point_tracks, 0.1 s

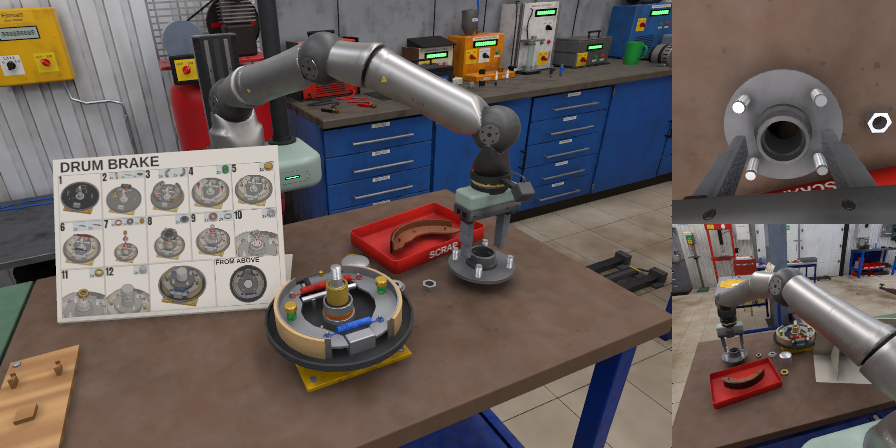R 279 41 820, 6 89 45, -93 22 -31, 66. Camera 487, -6 -89 -44
0: (488.3, 186.0, 0.766)
1: (500.2, 239.7, 0.833)
2: (463.1, 250.2, 0.807)

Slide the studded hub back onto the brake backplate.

0: (487.9, 191.6, 0.771)
1: (499.8, 244.5, 0.838)
2: (462.9, 255.1, 0.812)
